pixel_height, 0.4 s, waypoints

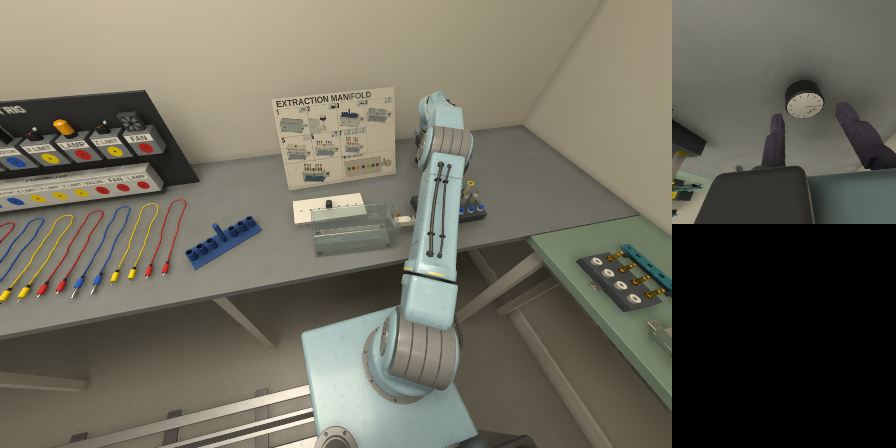R 351 555 774, 17 99 4, -20 0 98, 52. Base. Head -15 52. Camera 608, 0 79 62, 100 0 0

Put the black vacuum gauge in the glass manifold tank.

R423160030 B500500500
